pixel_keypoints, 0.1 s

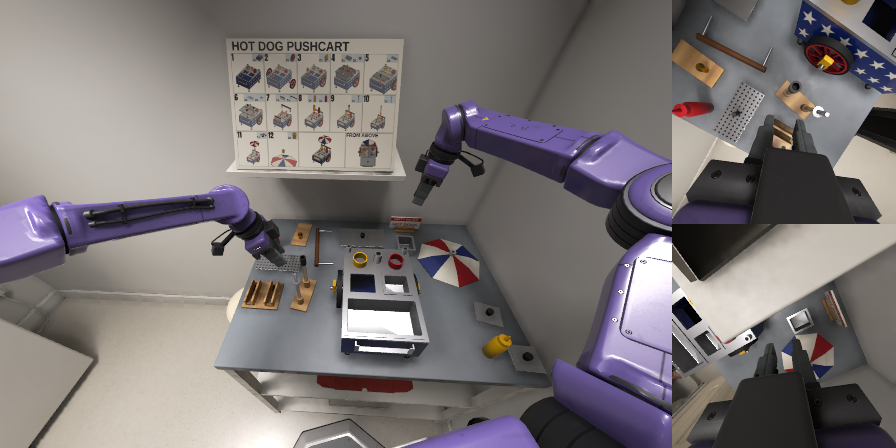R 237 -76 637, -16 69 70, 38 -61 69, 24. L -155 89 613, 33 61 72, 30 65 -69, 29. Base. Head -12 43. Camera 656, 0 -73 -68

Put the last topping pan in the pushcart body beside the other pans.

R597431590578487579578474576 L415509599441552592438534586 B500500500
